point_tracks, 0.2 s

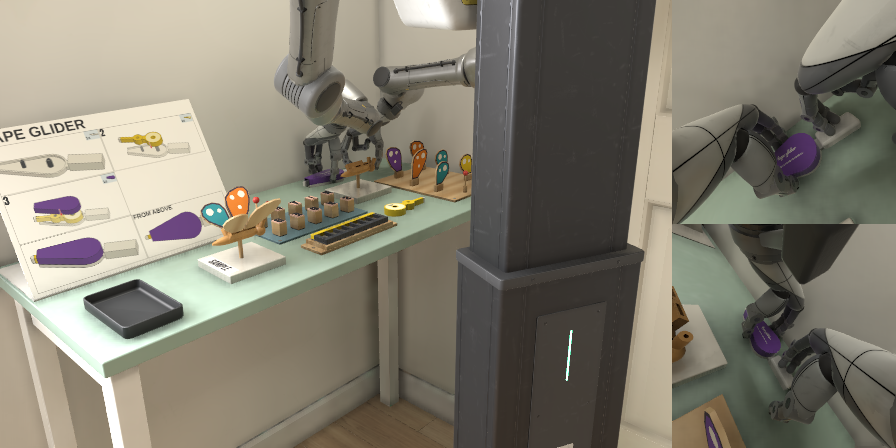R 70 -159 1707, 1 94 35, -96 -9 27, 52, tips 13 16 134, 26 84 135, 7 84 134, -11 44 71. L -28 -129 1670, 4 94 34, 65 24 -73, 46, tips 13 -18 134, 26 -82 136, 6 -77 136, -10 -43 71. Base. Camera 465, -4 -94 -34
0: (361.5, 118.0, 1.666)
1: (374.7, 163.9, 1.698)
2: (348.3, 162.2, 1.717)
3: (0.013, 0.016, 0.134)
4: (0.026, 0.084, 0.135)
5: (0.007, 0.084, 0.134)
6: (-0.011, 0.044, 0.071)
10: (322.2, 127.2, 1.629)
11: (332.5, 175.4, 1.646)
12: (316.3, 170.9, 1.694)
13: (0.013, -0.018, 0.134)
14: (0.026, -0.082, 0.136)
15: (0.006, -0.077, 0.136)
16: (-0.010, -0.043, 0.071)
base: (0.000, 0.000, 0.000)

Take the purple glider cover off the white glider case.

0: (361.4, 121.9, 1.669)
1: (376.5, 167.4, 1.699)
2: (348.7, 166.4, 1.720)
4: (0.026, 0.088, 0.136)
5: (0.007, 0.088, 0.136)
6: (-0.011, 0.043, 0.071)
10: (322.2, 127.4, 1.630)
11: (330.3, 175.0, 1.653)
12: (318.6, 171.7, 1.688)
13: (0.016, -0.050, 0.126)
14: (0.024, -0.065, 0.132)
15: (0.006, -0.062, 0.130)
16: (-0.010, -0.043, 0.068)
